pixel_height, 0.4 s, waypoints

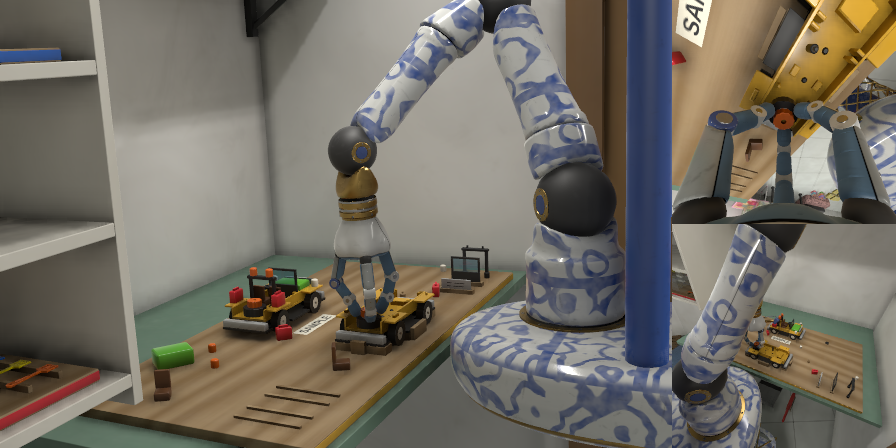R 28 396 1293, 5 100 2, 90 -3 -44, 27, tips 0 -21 147, 19 11 146, -19 11 147. Base. Camera 471, -1 20 98, 100 6 0

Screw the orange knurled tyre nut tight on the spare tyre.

R367307075500500500493t500502499i495496500m500500499 B500500500
